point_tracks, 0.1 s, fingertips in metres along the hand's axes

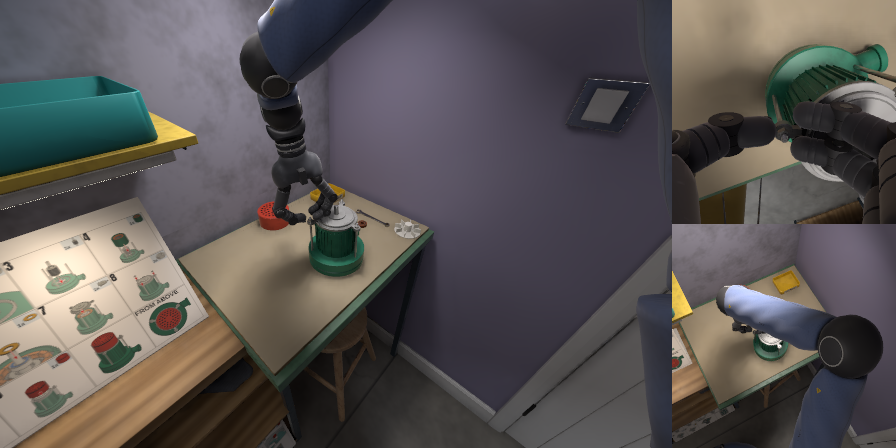R -68 -14 655, 13 77 62, 90 -35 25, 12, tips 0 -18 159, 15 16 160, -15 17 160. Base. Head -8 36. Camera 536, 0 -80 -59
0: (297.5, 175.0, 0.580)
1: (302.2, 219.5, 0.651)
2: (313.8, 215.1, 0.659)
3 thumb: (0.000, -0.018, 0.159)
4 index: (0.015, 0.016, 0.160)
5 middle: (-0.015, 0.017, 0.160)
base: (0.000, 0.000, 0.000)
head: (-0.147, 0.632)

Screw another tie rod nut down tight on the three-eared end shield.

0: (296.9, 175.0, 0.580)
1: (303.1, 218.8, 0.652)
2: (312.4, 215.4, 0.658)
3 thumb: (0.000, -0.013, 0.159)
4 index: (0.015, 0.013, 0.161)
5 middle: (-0.015, 0.013, 0.160)
head: (-0.145, 0.632)
